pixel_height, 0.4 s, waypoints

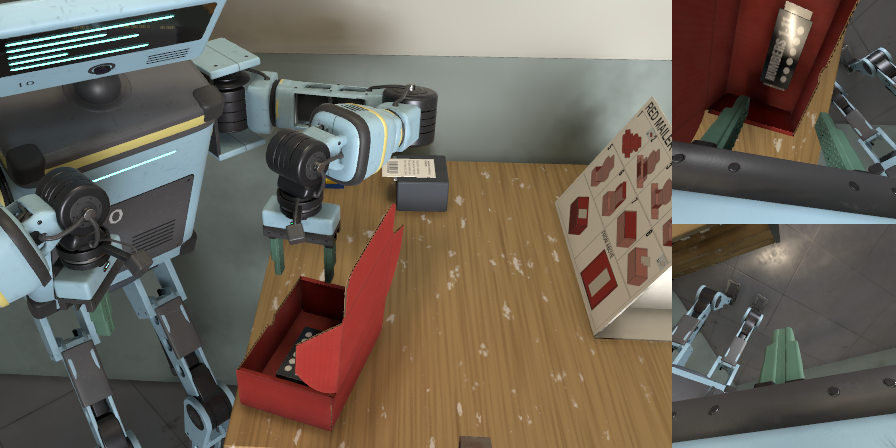R -335 719 779, 1 100 -2, -14 -2 -99, 0. L -60 748 935, 1 100 1, -96 0 27, 72. Base. Camera 917, -1 58 82, 100 1 0

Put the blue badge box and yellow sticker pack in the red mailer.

R102320204500500500503 L303211244500483500500 B500500500
